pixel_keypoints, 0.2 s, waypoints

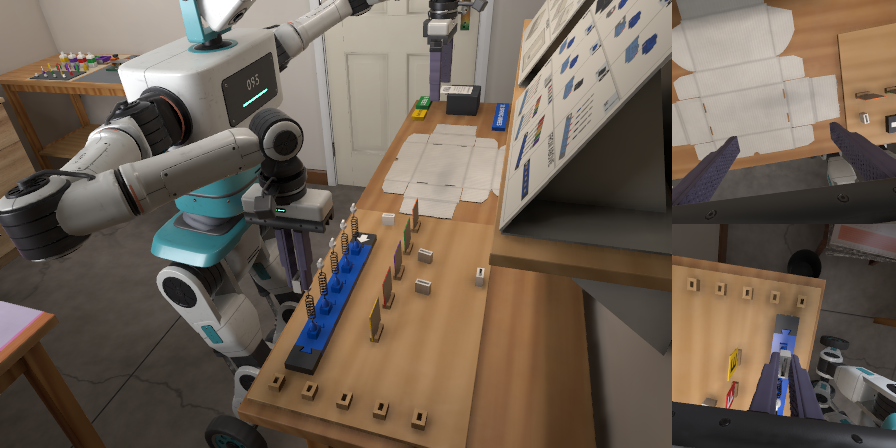R -60 92 796, 8 83 56, -94 -12 32, 13. L 265 -349 1214, 8 82 56, -37 55 -75, 128. Base. Camera 700, -8 -82 -56

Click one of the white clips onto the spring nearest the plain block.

R455488510470578512459575507 L605220500
